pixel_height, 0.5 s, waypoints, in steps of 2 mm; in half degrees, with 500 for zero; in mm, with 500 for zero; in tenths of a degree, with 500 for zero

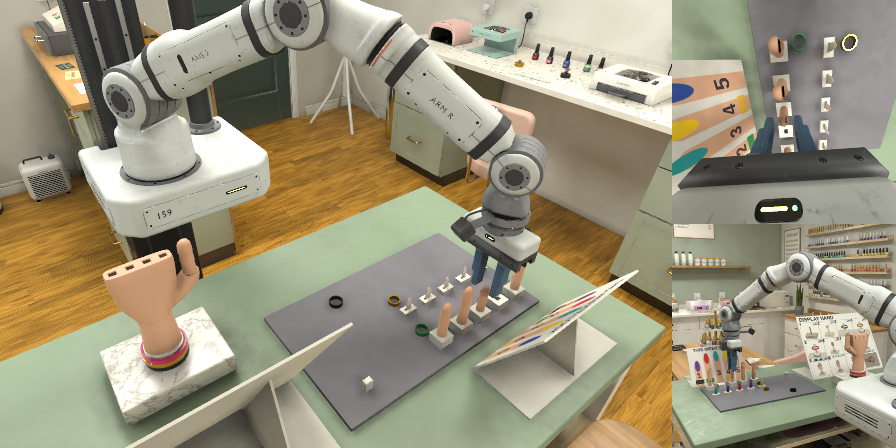R 256 531 573, 0 100 0, -58 0 81, 28. Base. Camera 1478, 0 58 81, 100 0 0

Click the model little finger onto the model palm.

R483292462500500500500 B500500500
